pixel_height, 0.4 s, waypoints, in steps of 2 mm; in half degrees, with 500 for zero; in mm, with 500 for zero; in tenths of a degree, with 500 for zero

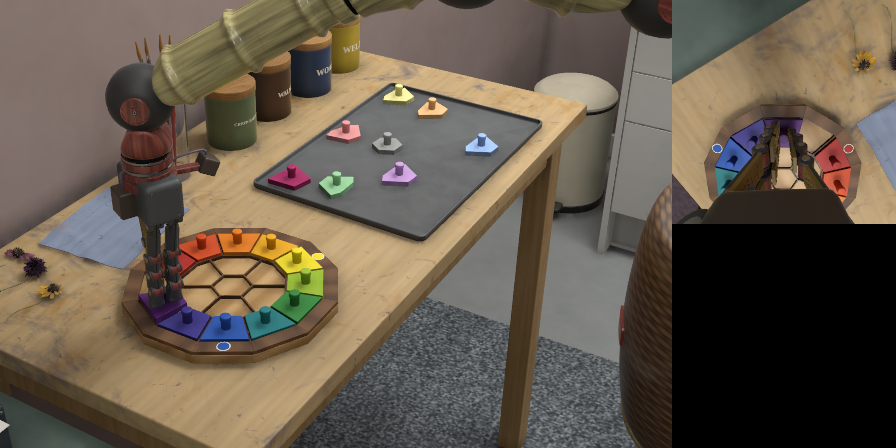R -237 819 1151, -1 100 0, -54 -1 84, 12. Base. Camera 1721, 0 53 85, 100 0 0

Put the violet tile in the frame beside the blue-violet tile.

R160288449500500500488 B500500500
